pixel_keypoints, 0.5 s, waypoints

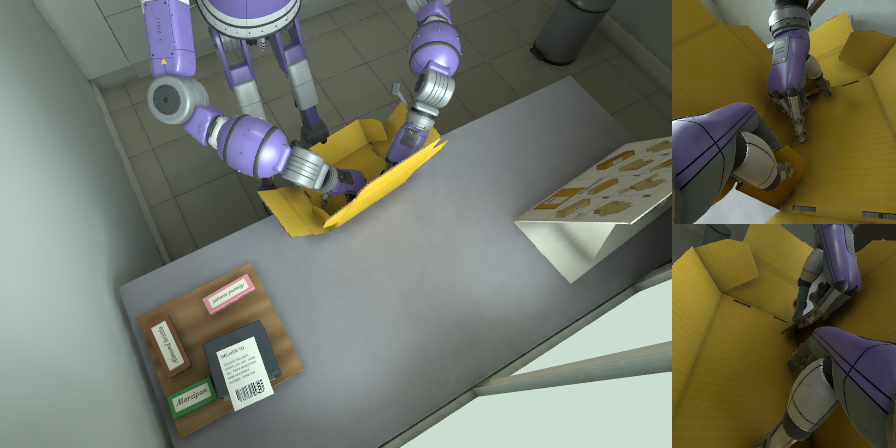R 28 -67 1045, -1 42 91, 97 -22 11, 67, tips 15 -11 122, 14 99 125, 6 43 74, -10 40 66. L 134 -128 1041, -12 50 86, 42 -76 50, 0, tips 16 -46 122, 16 -57 126, 6 -45 62, -10 -43 54. Base. Camera 935, 3 -42 -91

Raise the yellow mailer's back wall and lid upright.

R512414483494459485525449485t500503501i505492502m500500500r500500501 L564382521552422521549431522t503473486i508534481m500500500r500500501 B500500500
